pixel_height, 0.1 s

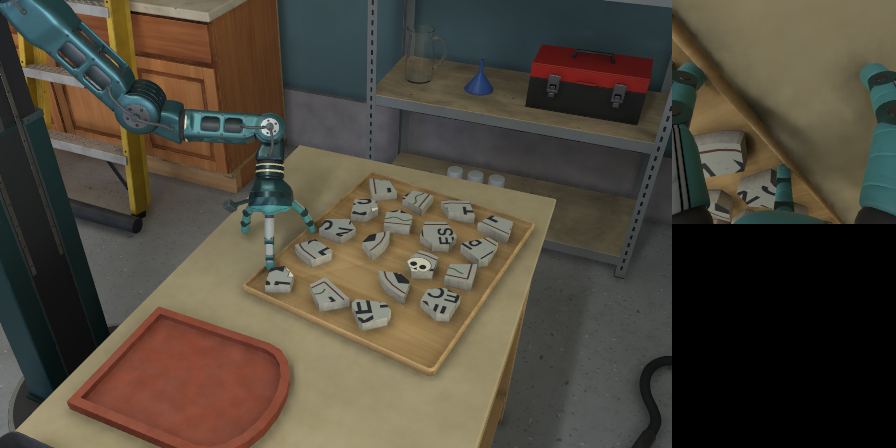R -148 877 1155, 1 100 0, 4 0 100, 148, tips 0 -85 152, 73 42 153, -76 44 151. Base. Camera 899, -1 59 81, 100 2 0

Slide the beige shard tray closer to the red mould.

R261238022500498501494t500501500m503498501 B500500500
